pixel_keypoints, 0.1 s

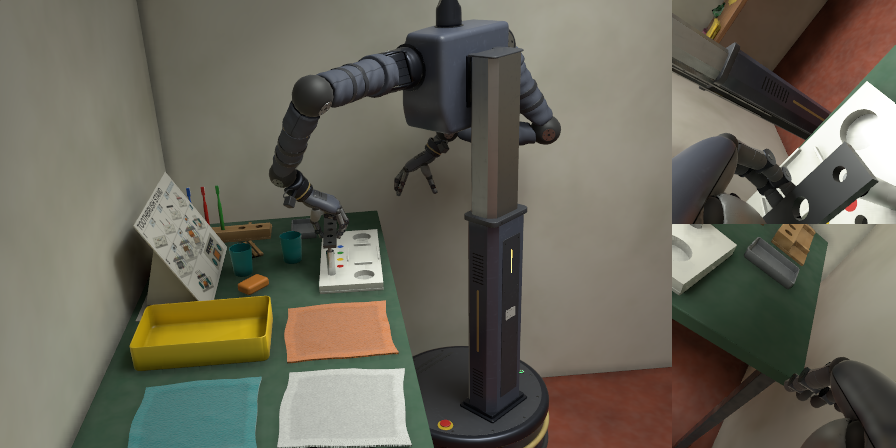R 264 -108 2380, 7 92 38, -99 4 9, 96, tips 15 -12 123, 21 106 124, 4 106 125, -13 107 122, -28 104 102. L -16 26 2005, 10 82 57, -99 9 5, 31, tips 15 -23 124, 23 -69 125, 6 -69 126, -10 -43 56, -22 -41 51. Base. Camera 906, -7 -92 -38

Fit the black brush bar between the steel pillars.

R578398500 L488460501487515500499513501t502478494i499512497m500511496r500500500l500500500
